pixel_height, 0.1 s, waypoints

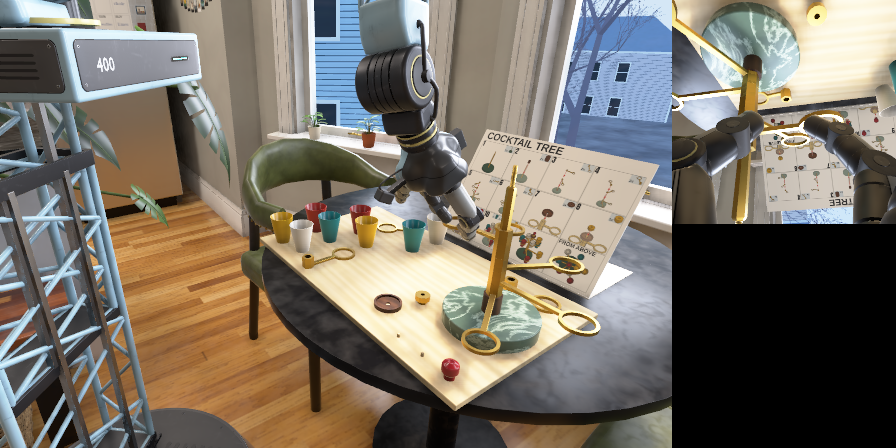R 203 300 680, 45 86 26, -40 -7 92, 37, tips 0 -31 176, 30 125 157, 0 29 178, -30 125 157. Base. Camera 513, 0 41 91, 100 1 0

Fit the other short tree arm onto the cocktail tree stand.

R401224180496538511501t500500500i500500500m500500500r500500500 B500500500
